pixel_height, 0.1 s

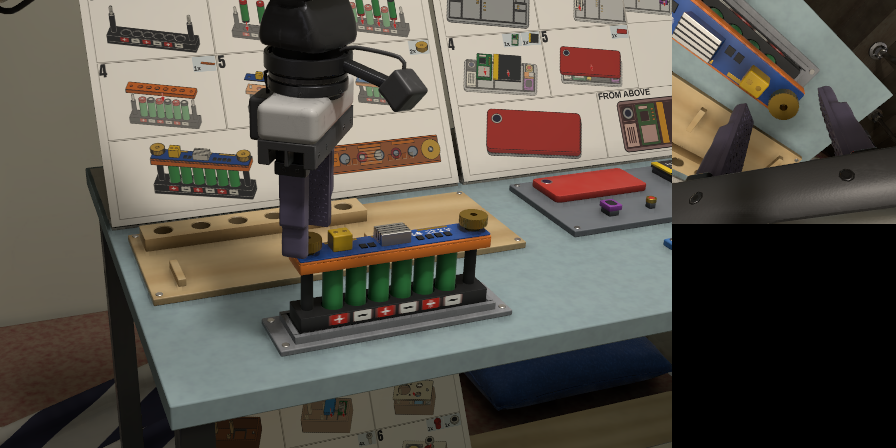R -19 333 733, 0 100 0, -27 0 -96, 56. Base. Camera 438, 1 41 91, 100 -1 0

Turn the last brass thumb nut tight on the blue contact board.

R307182144500500500514 B500500500
